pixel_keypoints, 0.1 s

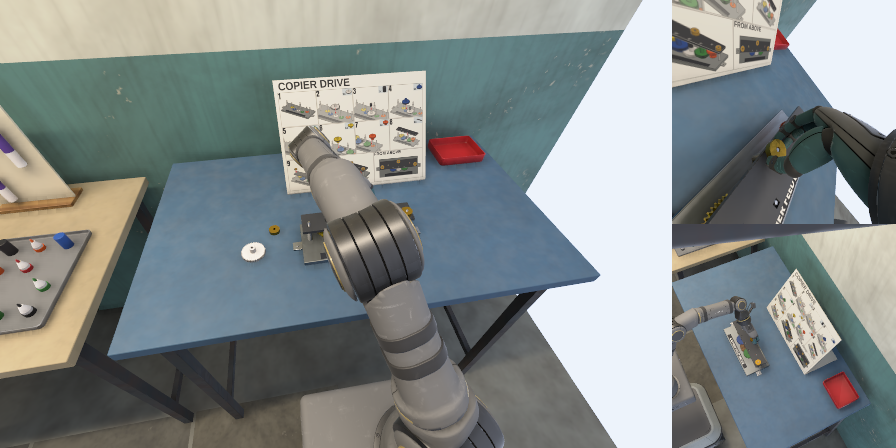R 48 -42 725, -1 69 72, 96 -19 19, 20, tips 13 23 104, 20 56 105, 5 56 104. Base. Head -9 47. Camera 574, 0 -69 -73

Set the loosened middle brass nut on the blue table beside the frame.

R522412497516477494521469502t501515496i499491498m500494498 B500500500
